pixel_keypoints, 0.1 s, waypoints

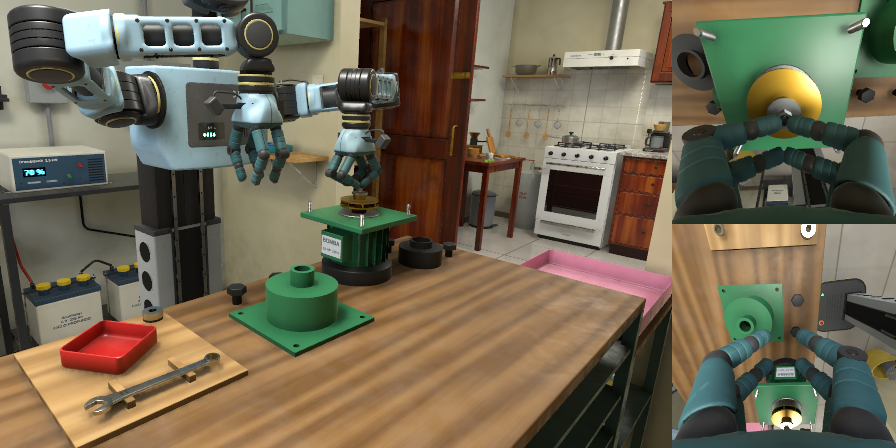R -134 -86 815, -2 97 25, -69 -20 70, 25, tips 19 -21 131, 19 21 131, -19 21 131, -19 -21 131. L 38 -71 1024, -3 97 25, -74 15 -65, 3, tips 19 10 108, 19 -10 108, -19 -6 108, -19 6 108. Base. Camera 1253, 3 -97 -25

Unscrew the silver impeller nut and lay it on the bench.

R420317498429426499414421499t500500500i500500500m500500500r500500500 L516368480516455481513453482t500497499i500504498m500503498r500497498 B500500500
